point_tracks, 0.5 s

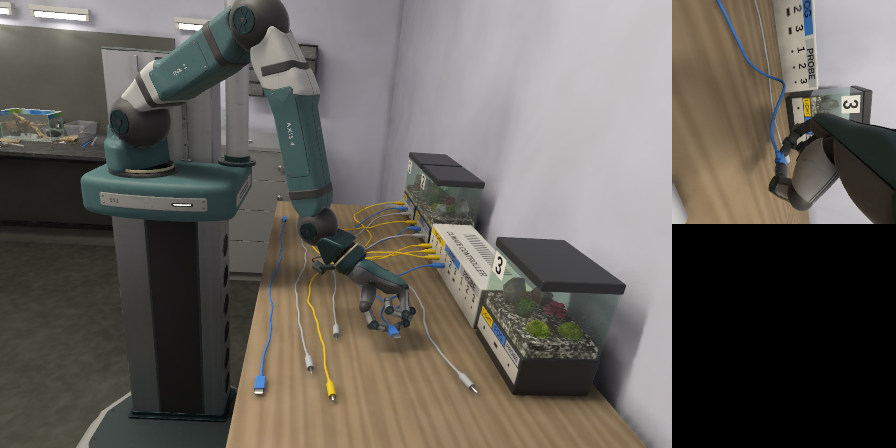R 102 195 788, 14 95 -27, 97 -8 22, 4, tips 17 33 106, 21 59 109, 6 46 62. Base. Camera 491, 8 -93 -35
0: (381.0, 266.3, 0.820)
1: (385.8, 332.9, 0.785)
2: (398.4, 331.1, 0.790)
3: (0.017, 0.033, 0.106)
4: (0.021, 0.059, 0.109)
5: (0.006, 0.046, 0.062)
base: (0.000, 0.000, 0.000)

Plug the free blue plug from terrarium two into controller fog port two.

0: (400.8, 270.3, 0.833)
1: (405.3, 334.8, 0.782)
2: (412.3, 335.3, 0.795)
3: (0.021, 0.053, 0.095)
4: (0.023, 0.039, 0.095)
5: (0.006, 0.045, 0.063)
